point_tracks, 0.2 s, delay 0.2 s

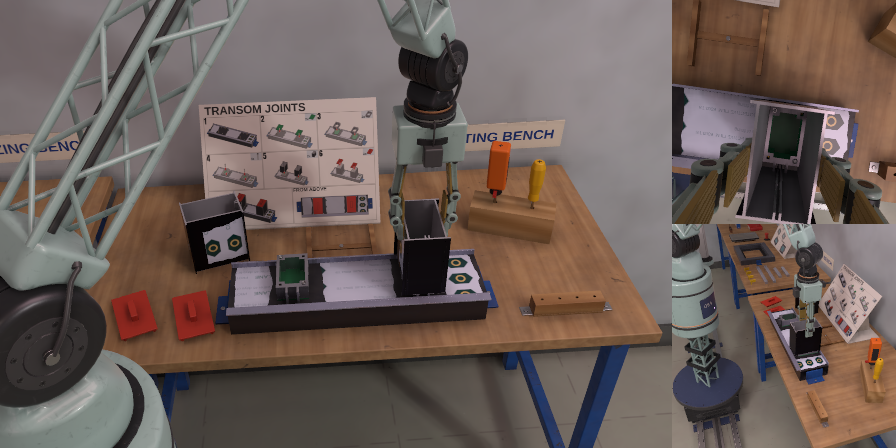R 167 1 1284, 3 79 61, 100 -6 3, 72. Base. Camera 993, -3 -79 -61
0: (424.5, 171.4, 1.211)
1: (397.5, 224.7, 1.283)
2: (444.6, 222.0, 1.285)
base: (0.000, 0.000, 0.000)

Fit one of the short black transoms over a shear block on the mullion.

0: (424.4, 175.2, 1.215)
1: (399.9, 227.9, 1.287)
2: (441.9, 225.5, 1.290)
